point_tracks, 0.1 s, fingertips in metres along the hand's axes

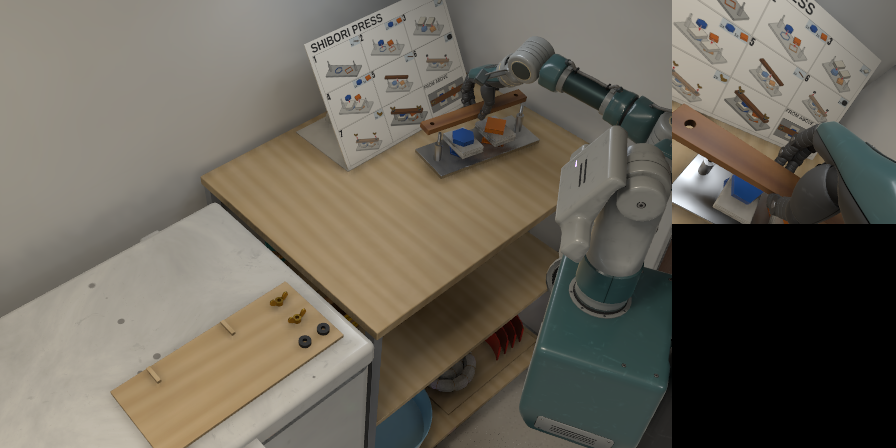R 311 -255 1745, -6 68 73, -47 -67 58, 26, tips 14 26 124, 23 67 125, 6 68 125, -10 43 56, -22 42 51. Base. Camera 1179, 0 -71 -70
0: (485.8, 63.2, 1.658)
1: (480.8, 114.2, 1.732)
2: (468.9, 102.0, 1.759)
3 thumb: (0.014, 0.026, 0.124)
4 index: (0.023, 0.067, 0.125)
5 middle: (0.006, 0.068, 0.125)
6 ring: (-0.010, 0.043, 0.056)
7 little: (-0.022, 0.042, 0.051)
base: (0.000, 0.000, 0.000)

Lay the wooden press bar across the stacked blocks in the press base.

0: (492.4, 61.3, 1.686)
1: (487.3, 110.3, 1.762)
2: (479.3, 102.6, 1.781)
3 thumb: (0.016, 0.050, 0.117)
4 index: (0.022, 0.055, 0.122)
5 middle: (0.006, 0.057, 0.121)
6 ring: (-0.010, 0.043, 0.055)
7 little: (-0.021, 0.042, 0.051)
